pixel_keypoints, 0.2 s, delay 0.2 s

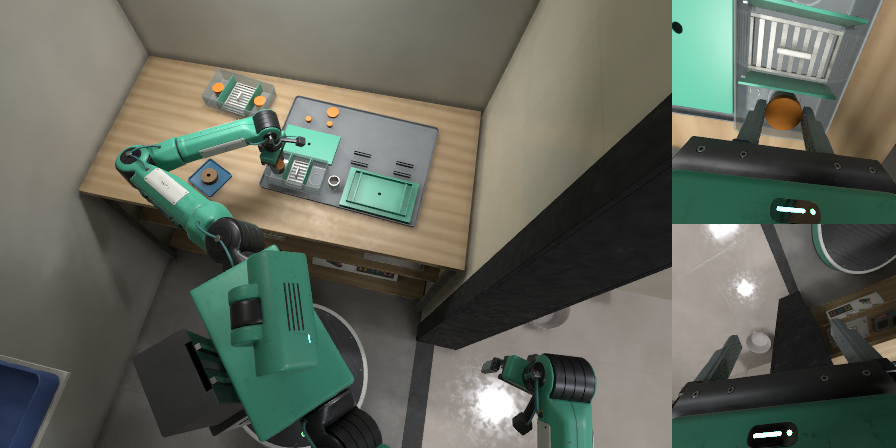R 375 333 855, 1 39 92, -90 -40 18, 110. L -192 -199 1345, 2 39 92, -28 89 -37, 43. Base. Camera 2014, -1 -39 -92

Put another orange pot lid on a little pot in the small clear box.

R701730500 L436381506440421507445402504 B500500500
